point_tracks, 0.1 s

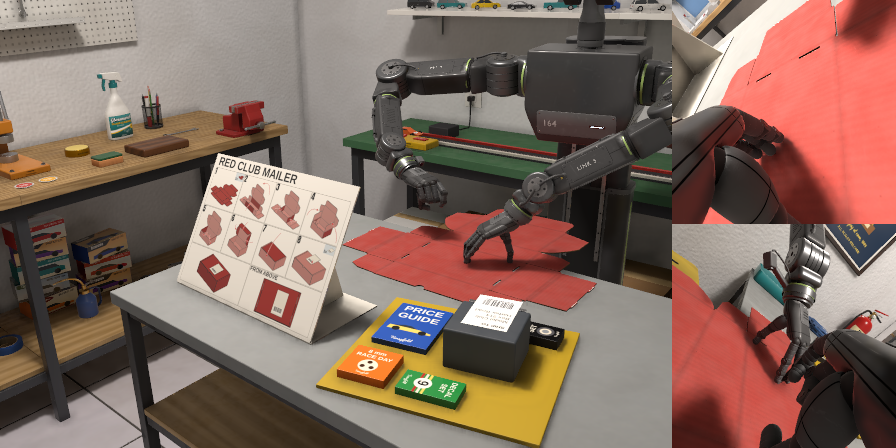R 244 -35 1663, 26 97 2, 50 -11 -86, 26, tips 14 13 91, 13 66 91, 5 36 62, -8 34 56, -18 32 50. L 347 77 1532, 1 93 36, 99 5 -16, 81, tips 13 6 103, 18 -89 104, 3 -85 106, -11 -90 102, -24 -88 86. Base. Camera 645, -4 -93 -36
0: (421.7, 161.8, 1.661)
1: (428.3, 210.2, 1.683)
2: (439.8, 207.8, 1.643)
3: (0.014, 0.013, 0.091)
4: (0.013, 0.066, 0.091)
5: (0.005, 0.036, 0.062)
6: (-0.008, 0.034, 0.056)
7: (-0.018, 0.032, 0.050)
10: (491.9, 207.0, 1.489)
11: (510.8, 258.2, 1.524)
12: (465.5, 255.5, 1.541)
13: (0.013, 0.006, 0.103)
14: (0.018, -0.089, 0.104)
15: (0.003, -0.085, 0.106)
16: (-0.011, -0.090, 0.102)
17: (-0.024, -0.088, 0.086)
base: (0.000, 0.000, 0.000)

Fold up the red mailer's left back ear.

0: (414.5, 159.2, 1.668)
1: (420.1, 207.2, 1.695)
2: (431.5, 205.4, 1.656)
5: (0.005, 0.036, 0.063)
10: (490.6, 212.7, 1.494)
11: (511.0, 262.8, 1.529)
12: (465.9, 261.3, 1.547)
13: (0.013, 0.005, 0.104)
15: (0.004, -0.097, 0.105)
